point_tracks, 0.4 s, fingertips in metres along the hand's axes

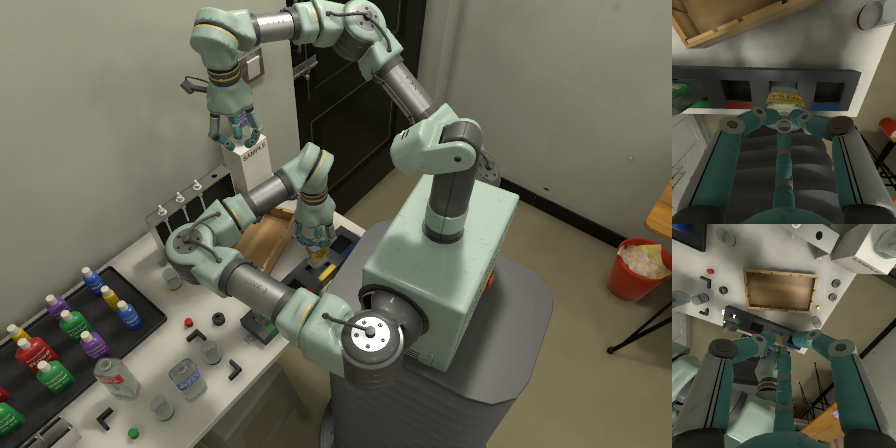R -206 -178 1050, 2 65 76, 73 -53 43, 24, tips 0 -20 146, 17 10 146, -17 10 147. L -45 37 1171, 1 64 77, 15 -76 63, 15, tips 0 16 146, 14 -7 146, -13 -8 146. Base. Camera 1958, -2 -64 -77
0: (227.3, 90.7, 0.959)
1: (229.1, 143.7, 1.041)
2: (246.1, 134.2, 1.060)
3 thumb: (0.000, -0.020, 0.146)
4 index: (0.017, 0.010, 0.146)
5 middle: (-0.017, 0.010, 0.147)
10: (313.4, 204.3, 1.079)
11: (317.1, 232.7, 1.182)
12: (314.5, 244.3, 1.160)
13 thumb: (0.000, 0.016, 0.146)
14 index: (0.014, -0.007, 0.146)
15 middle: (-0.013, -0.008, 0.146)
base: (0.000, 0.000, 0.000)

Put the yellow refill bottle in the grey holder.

0: (226.7, 91.1, 0.958)
1: (228.6, 144.1, 1.040)
2: (245.6, 134.6, 1.059)
3 thumb: (0.000, -0.020, 0.147)
10: (313.4, 207.3, 1.085)
11: (316.6, 237.6, 1.184)
12: (315.1, 244.4, 1.171)
13 thumb: (0.000, 0.004, 0.140)
14 index: (-0.002, 0.001, 0.137)
15 middle: (0.001, 0.002, 0.137)
